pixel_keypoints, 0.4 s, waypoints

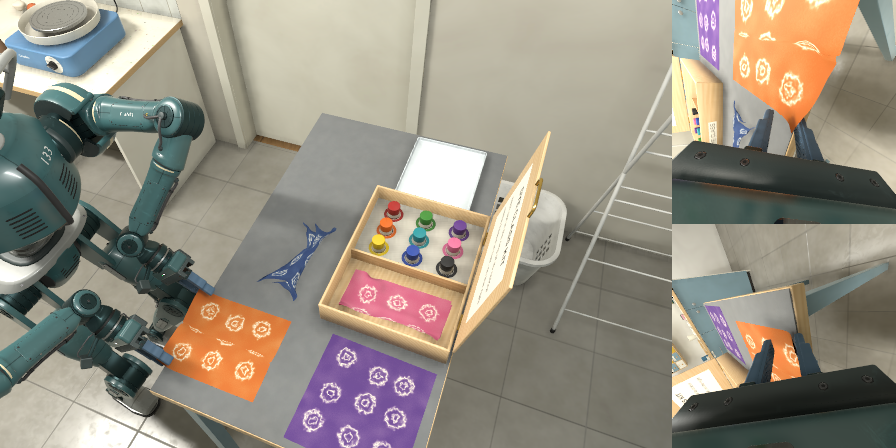R -385 302 1135, 70 62 36, -62 26 75, 30. L -317 164 1238, 71 60 37, -61 26 75, 30. Base. Camera 1091, -5 -61 -79

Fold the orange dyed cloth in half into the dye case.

R280658508328700515324701501 L327557507366601501370598514 B500500500
